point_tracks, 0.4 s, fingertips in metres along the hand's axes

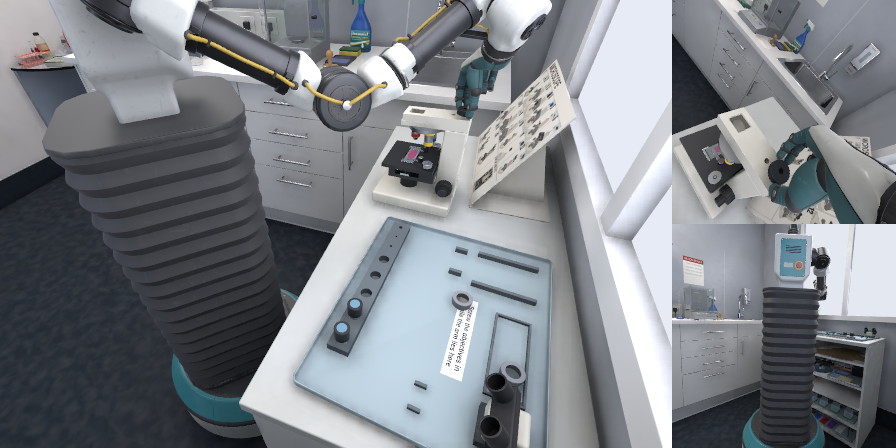R 286 -255 760, 3 76 64, 3 -64 76, 35, tips 15 22 125, 24 72 126, 6 72 125, -10 40 66, -21 39 59. Base. Camera 1382, -3 -76 -65
0: (478.5, 46.8, 0.683)
1: (469.0, 111.6, 0.739)
2: (462.4, 101.8, 0.781)
3 thumb: (0.015, 0.022, 0.125)
4 index: (0.024, 0.072, 0.126)
5 middle: (0.006, 0.072, 0.125)
6 ring: (-0.010, 0.040, 0.066)
7 little: (-0.021, 0.039, 0.059)
base: (0.000, 0.000, 0.000)

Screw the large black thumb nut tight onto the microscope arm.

0: (478.5, 46.6, 0.681)
1: (468.7, 111.4, 0.739)
2: (461.6, 101.5, 0.780)
7 little: (-0.021, 0.039, 0.060)
